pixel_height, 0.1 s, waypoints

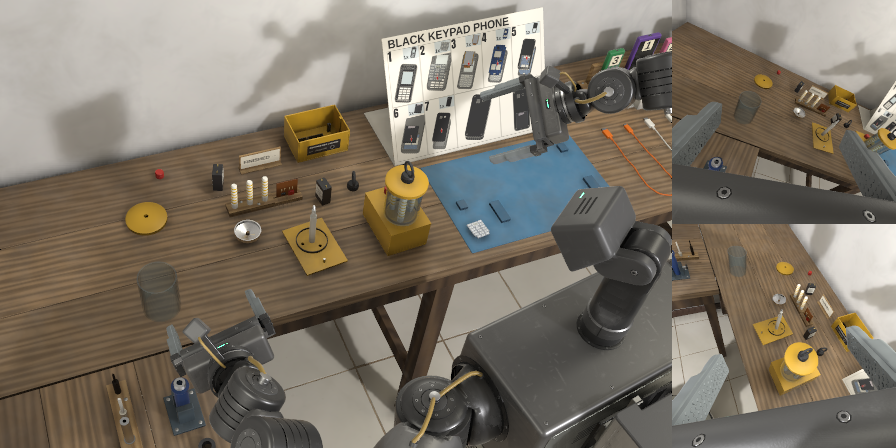R 337 971 1038, -81 58 14, -11 -38 92, 110. L -111 992 640, -30 40 87, 89 -21 41, 110. Base. Camera 1405, 5 77 64, 100 -7 0

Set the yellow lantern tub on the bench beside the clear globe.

R492125434 L212315413 B508500532
